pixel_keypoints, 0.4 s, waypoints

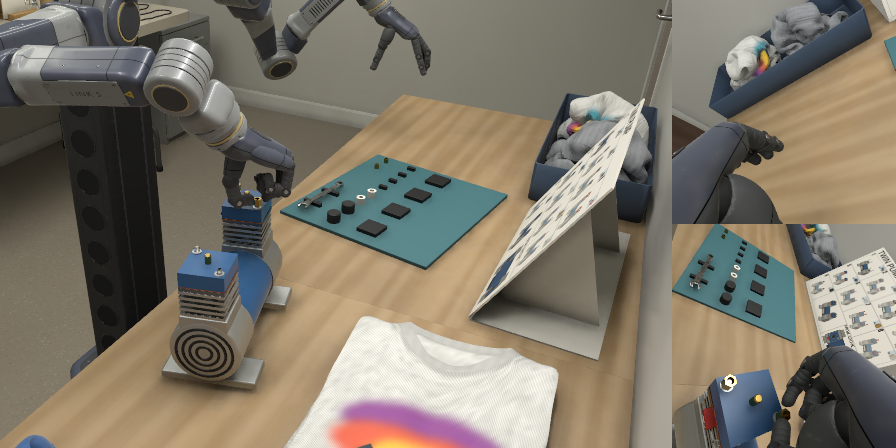R -108 -25 957, -5 87 49, 81 -25 53, 5, tips 18 33 105, 19 61 108, 7 44 70, -10 41 62, -22 40 56. L 149 -370 1606, -5 87 49, -99 -11 11, 96, tips 15 12 123, 21 -106 124, 4 -106 125, -13 -107 122, -28 -104 102. Base. Camera 1425, 5 -87 -49

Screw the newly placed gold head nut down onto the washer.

R422353500417476501429470498t490504500i509495500m500500499r500500500l500500500 L566189500 B500500500
